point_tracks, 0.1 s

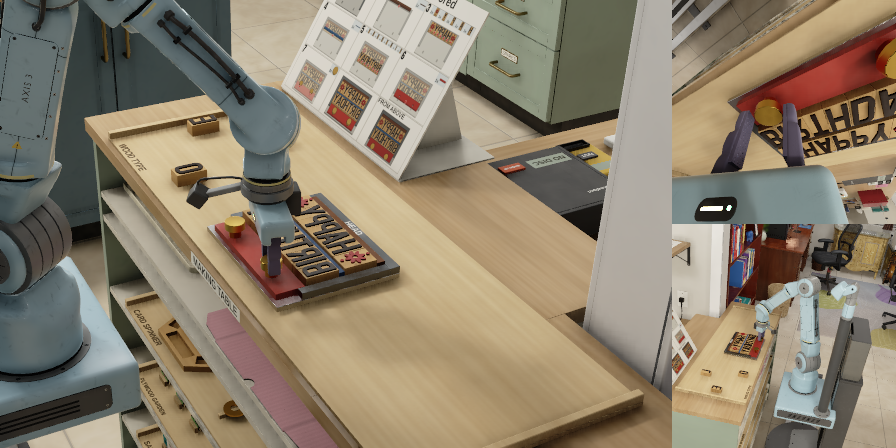R -92 35 1521, -1 86 51, -23 -50 83, 35. Camera 860, 3 -86 -51
0: (265.8, 171.0, 1.459)
1: (271.4, 259.8, 1.498)
2: (263.9, 238.5, 1.544)

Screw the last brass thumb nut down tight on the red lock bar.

0: (261.6, 171.9, 1.457)
1: (275.0, 259.0, 1.499)
2: (252.2, 241.4, 1.537)
